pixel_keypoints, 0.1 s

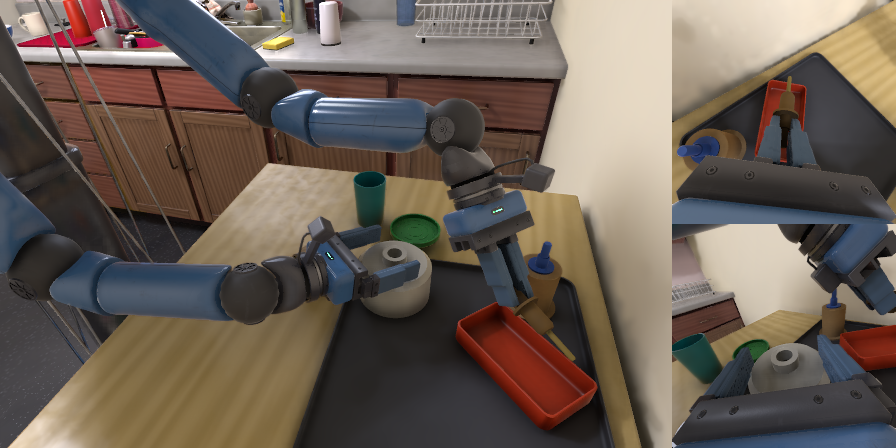R 84 42 624, 88 -22 43, 47 51 -72, 90. L 226 88 520, 34 94 -1, -89 32 -32, 14. Base. Camera 512, -6 -80 -60

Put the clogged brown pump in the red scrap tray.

R484571500534512499575571499 L641486520664622523680610518 B500500500
